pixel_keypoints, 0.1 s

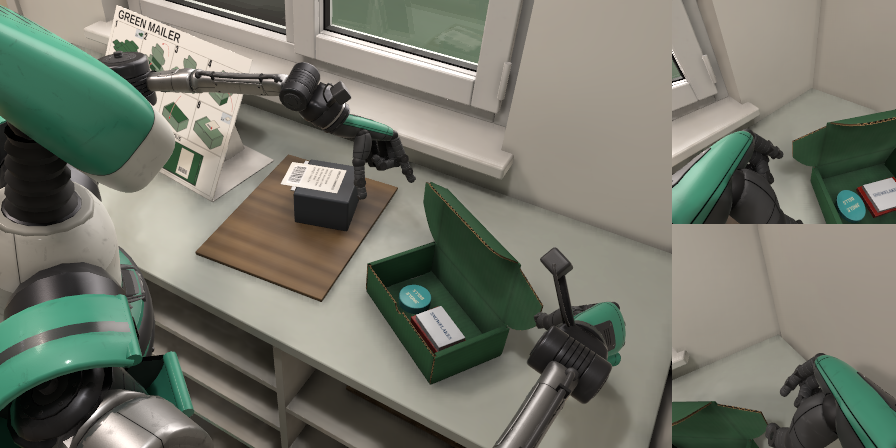R 302 123 847, -17 5 98, 97 -14 17, 21, tips 15 21 124, 15 72 125, 6 43 74, -10 40 66, -21 39 59. L 88 -71 1089, 26 95 20, -87 32 -38, 59, tips 15 4 124, 15 -96 126, 6 -43 74, -10 -40 66, -21 -39 59. Base. Camera 1618, 1 -75 -66

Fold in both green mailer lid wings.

R775648500709637501734630500t500500500i500500500m500500500r500500500l500501500 L539331509544439504574423500t500488500i500505498m500501501r500500500l500500499 B500500500
